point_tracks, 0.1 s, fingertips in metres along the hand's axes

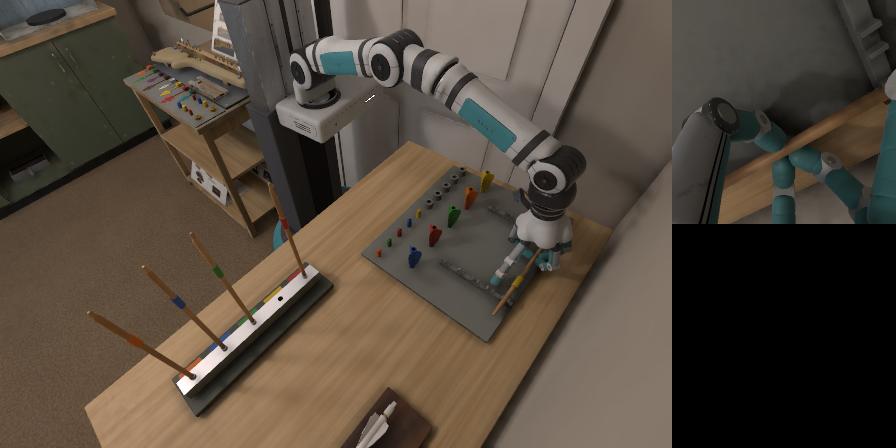R 457 81 782, 24 71 66, 68 37 -64, 8, tips 0 -12 134, 113 -37 129, 7 10 133, -7 10 134, -113 -37 129. Base. Camera 718, -11 -64 -76
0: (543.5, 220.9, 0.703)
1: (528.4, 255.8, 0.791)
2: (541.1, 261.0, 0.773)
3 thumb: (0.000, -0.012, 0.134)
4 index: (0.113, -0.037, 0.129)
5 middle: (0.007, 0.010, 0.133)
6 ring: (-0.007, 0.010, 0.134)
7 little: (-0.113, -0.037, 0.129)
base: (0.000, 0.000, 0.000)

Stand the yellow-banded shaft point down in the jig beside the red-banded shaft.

0: (543.7, 220.9, 0.703)
1: (530.3, 256.5, 0.789)
2: (539.5, 260.3, 0.776)
3 thumb: (0.000, 0.002, 0.120)
4 index: (0.108, -0.035, 0.134)
5 middle: (-0.001, -0.001, 0.121)
6 ring: (0.002, -0.001, 0.121)
7 little: (-0.107, -0.035, 0.134)
